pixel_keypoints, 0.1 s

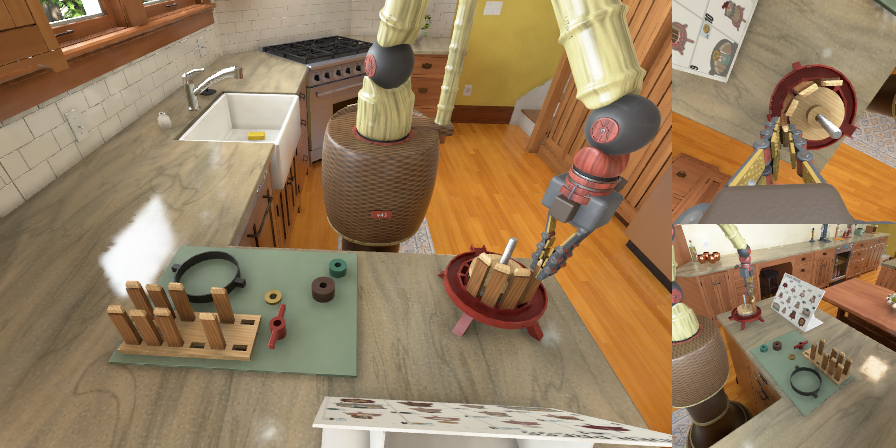R 398 78 651, -1 78 62, -46 -56 69, 10. Base. Camera 653, 1 -79 -62

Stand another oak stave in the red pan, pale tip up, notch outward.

R732486503709565508701555497 B500500500
